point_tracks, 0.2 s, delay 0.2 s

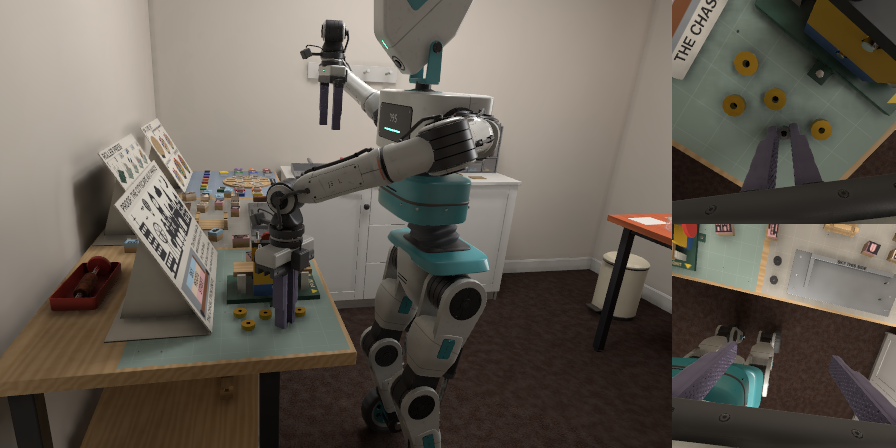R -20 -307 1366, -5 95 31, -29 -31 91, 128. L -104 194 915, -5 95 31, 53 -24 81, 16. Base. Camera 1327, 5 -95 -31
0: (330.3, 81.2, 1.329)
1: (335.3, 125.0, 1.299)
2: (322.0, 119.9, 1.433)
10: (284.8, 263.6, 0.878)
11: (289.5, 314.1, 0.930)
12: (278.3, 321.4, 0.900)
base: (0.000, 0.000, 0.000)

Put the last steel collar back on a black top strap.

10: (286.2, 220.7, 0.878)
11: (288.2, 275.0, 0.923)
12: (282.1, 278.2, 0.907)
